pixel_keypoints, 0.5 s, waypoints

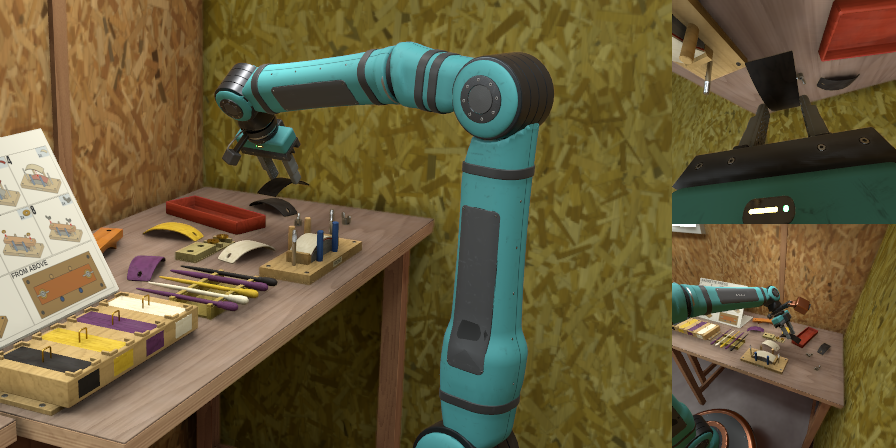R -102 -97 2017, 29 64 71, -85 -17 50, 43. Camera 590, 3 -96 -27

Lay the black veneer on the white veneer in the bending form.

R461401428491469436462463432
